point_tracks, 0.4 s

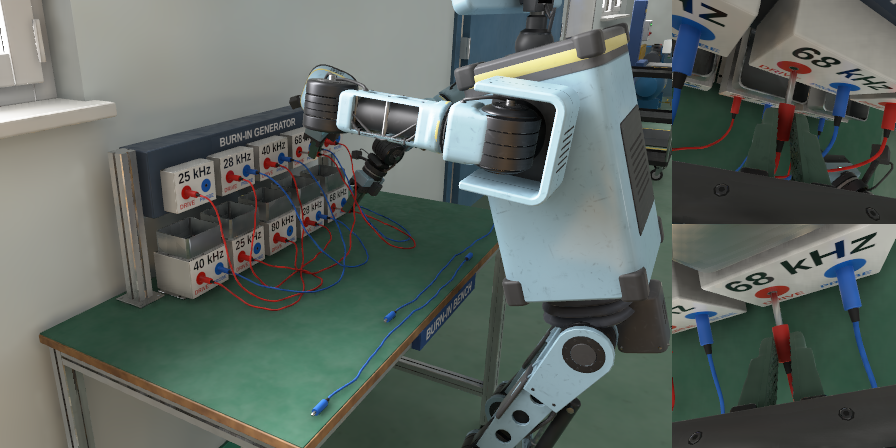R 37 -47 1762, -52 77 36, 50 -6 86, 13. L -56 -191 1587, -25 59 77, 48 -62 63, 13. Base. Camera 624, 0 -94 -35
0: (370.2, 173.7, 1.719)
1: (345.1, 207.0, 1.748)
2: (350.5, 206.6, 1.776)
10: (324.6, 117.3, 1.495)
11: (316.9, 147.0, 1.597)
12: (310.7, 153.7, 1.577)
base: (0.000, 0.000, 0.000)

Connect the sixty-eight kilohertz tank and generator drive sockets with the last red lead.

0: (364.2, 172.8, 1.728)
1: (340.4, 205.8, 1.762)
2: (343.8, 205.5, 1.780)
10: (318.2, 116.4, 1.504)
11: (309.7, 147.3, 1.602)
12: (305.8, 151.3, 1.590)
